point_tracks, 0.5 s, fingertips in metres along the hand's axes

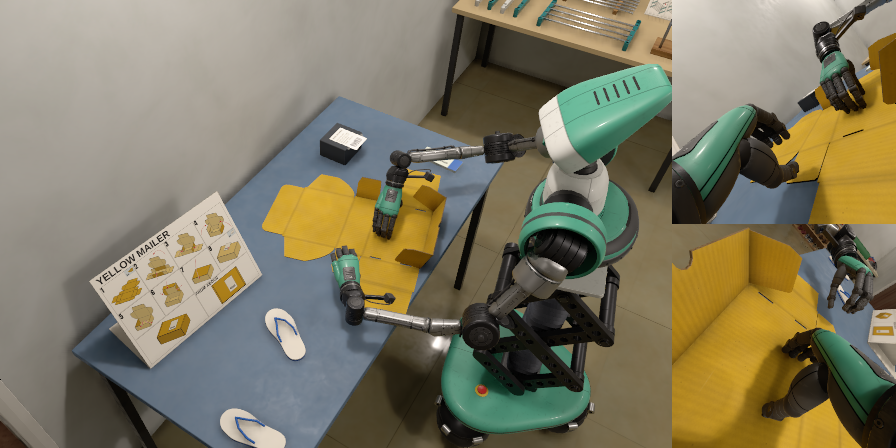R 180 5 1946, -1 67 74, -33 70 -64, 80, tips 15 -2 124, 21 93 126, 4 93 125, -12 95 122, -28 96 106. L 38 118 1785, -9 -5 99, 9 99 5, 35, tips 15 -22 124, 21 -72 125, 4 -72 125, -12 -73 122, -27 -74 109. Base. Camera 1462, 0 -67 -74
0: (393.3, 198.6, 1.857)
1: (394.1, 214.0, 1.978)
2: (386.0, 235.3, 1.914)
3 thumb: (0.015, -0.002, 0.124)
4 index: (0.021, 0.093, 0.126)
5 middle: (0.004, 0.093, 0.125)
6 ring: (-0.012, 0.095, 0.122)
7 little: (-0.028, 0.096, 0.106)
10: (352.6, 267.3, 1.665)
11: (348.5, 271.6, 1.786)
12: (346.9, 253.4, 1.783)
13 thumb: (0.015, -0.022, 0.124)
14 index: (0.021, -0.072, 0.125)
15 middle: (0.004, -0.072, 0.125)
16 ring: (-0.012, -0.073, 0.122)
17 little: (-0.027, -0.074, 0.109)
base: (0.000, 0.000, 0.000)

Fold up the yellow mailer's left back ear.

0: (392.9, 201.0, 1.867)
1: (394.2, 216.1, 1.987)
2: (386.1, 237.3, 1.925)
3 thumb: (0.015, 0.000, 0.125)
4 index: (0.021, 0.094, 0.125)
5 middle: (0.004, 0.093, 0.126)
10: (350.2, 270.7, 1.680)
11: (346.2, 274.7, 1.801)
12: (344.5, 256.7, 1.798)
14 index: (0.021, -0.071, 0.126)
15 middle: (0.004, -0.072, 0.126)
